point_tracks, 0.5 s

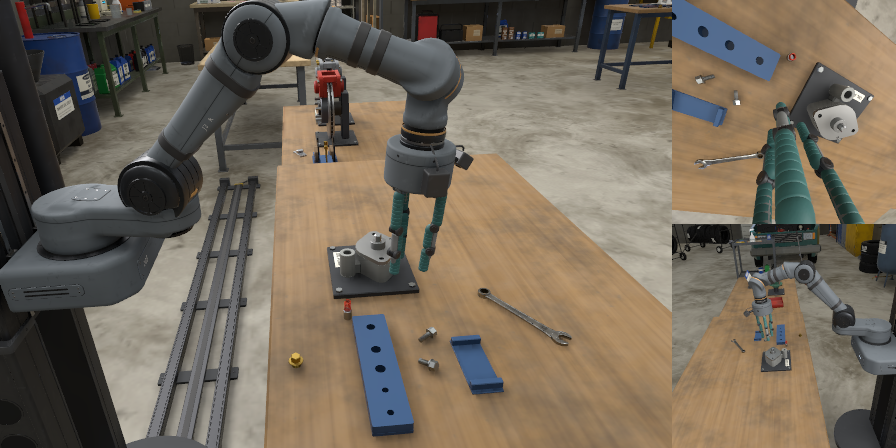R 115 57 829, -5 88 47, -96 -17 22, 42. Base. Camera 525, -3 -89 -46
0: (414.3, 191.3, 0.772)
1: (424.3, 261.8, 0.822)
2: (386.8, 254.7, 0.836)
base: (0.000, 0.000, 0.000)

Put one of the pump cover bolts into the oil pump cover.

0: (442.7, 226.3, 0.723)
1: (444.9, 294.4, 0.786)
2: (414.3, 303.5, 0.754)
